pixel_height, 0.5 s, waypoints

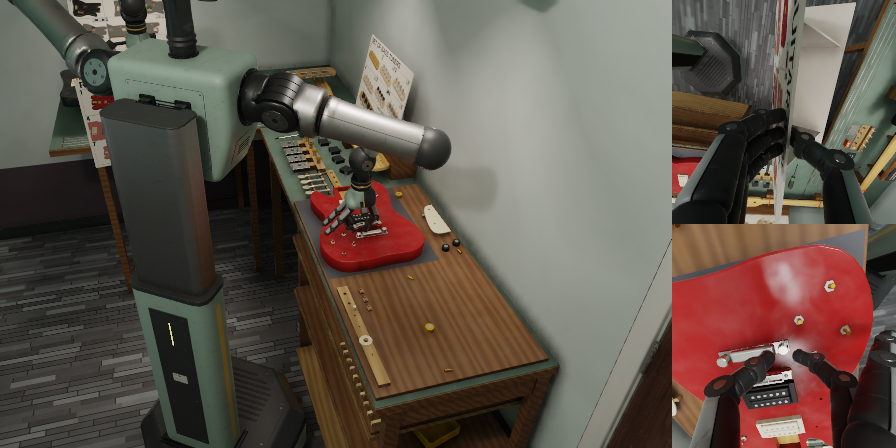R 92 1031 1411, 0 100 0, -99 0 -16, 19, tips 0 -20 145, 23 100 131, 0 18 146, -23 100 131. L -600 720 1793, -3 100 7, -42 -8 91, 0, tips 0 9 144, 23 -6 146, 0 -6 146, -23 -6 146. Base. Camera 1122, 1 59 81, 100 -2 0

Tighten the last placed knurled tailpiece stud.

R358227090499368500500t500500500i500503497m500500500r500503497 L143074403500501500500t500478487i500515492m500515492r500514493 B500500500
